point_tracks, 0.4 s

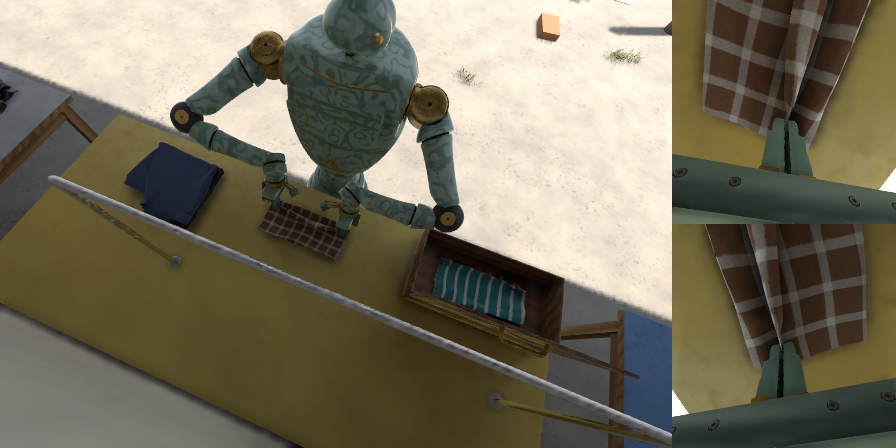R -228 -75 1157, -13 57 81, -34 75 -57, 2. L 26 28 1130, -13 57 81, 34 -75 57, 3. Base. Camera 1073, 6 -40 -92
0: (274.0, 182.0, 1.059)
1: (276.3, 201.2, 1.163)
2: (273.7, 205.4, 1.150)
10: (347.2, 211.2, 1.032)
11: (343.0, 228.2, 1.137)
12: (341.0, 232.8, 1.124)
base: (0.000, 0.000, 0.000)

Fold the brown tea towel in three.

0: (274.4, 181.5, 1.062)
1: (277.9, 198.9, 1.171)
2: (274.0, 205.1, 1.154)
10: (347.3, 210.8, 1.035)
11: (344.0, 225.8, 1.144)
12: (341.1, 232.6, 1.127)
